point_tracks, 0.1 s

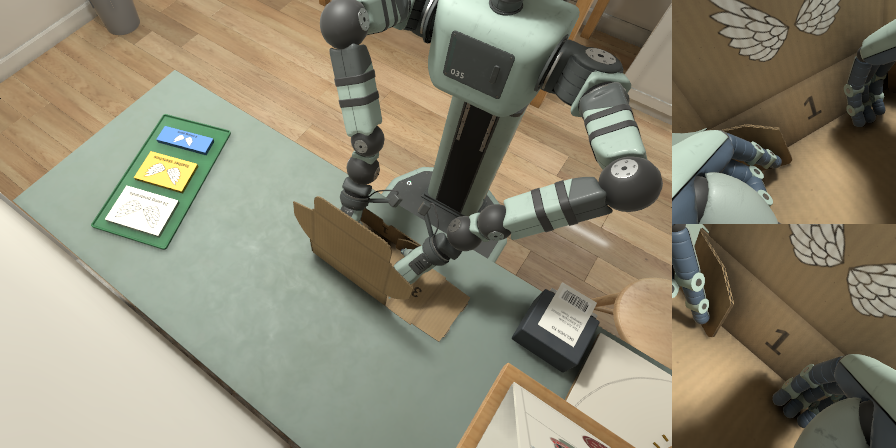R 38 56 1122, 18 59 79, -64 68 -36, 44, tips 13 12 104, 18 68 105, 3 68 105, -11 70 102. L 127 97 1088, -33 13 94, 67 -67 33, 58, tips 14 8 104, 13 -89 104, 5 -36 62, -9 -34 56. Base. Camera 1878, -3 -48 -88
0: (342.3, 216.0, 1.028)
1: (359.5, 237.5, 1.134)
2: (342.4, 256.4, 1.111)
3: (0.013, 0.012, 0.104)
4: (0.018, 0.068, 0.105)
5: (0.003, 0.068, 0.105)
6: (-0.011, 0.070, 0.102)
10: (416.5, 263.1, 0.976)
11: (401.5, 253.9, 1.101)
12: (379.8, 277.8, 1.075)
13: (0.014, 0.008, 0.104)
14: (0.013, -0.089, 0.104)
15: (0.005, -0.036, 0.062)
16: (-0.009, -0.034, 0.056)
base: (0.000, 0.000, 0.000)

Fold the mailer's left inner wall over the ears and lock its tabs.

0: (341.1, 219.2, 1.040)
1: (360.2, 237.6, 1.147)
2: (341.7, 258.8, 1.124)
3: (0.013, 0.011, 0.104)
5: (0.003, 0.081, 0.108)
6: (-0.011, 0.069, 0.102)
10: (425.7, 269.5, 0.965)
11: (410.1, 258.9, 1.090)
12: (387.3, 284.2, 1.064)
13: (0.015, 0.011, 0.103)
16: (-0.008, -0.034, 0.056)
